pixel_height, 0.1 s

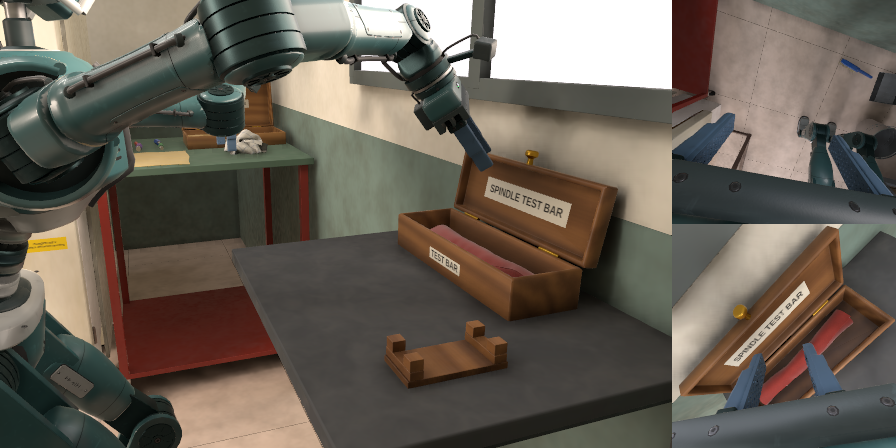R 213 141 821, 59 80 6, -19 21 -96, 45. L -272 205 1387, 0 100 0, 39 0 -92, 110. Base. Camera 328, 0 29 96, 100 1 0

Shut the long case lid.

R486146197494485492500 L225142122 B500500500
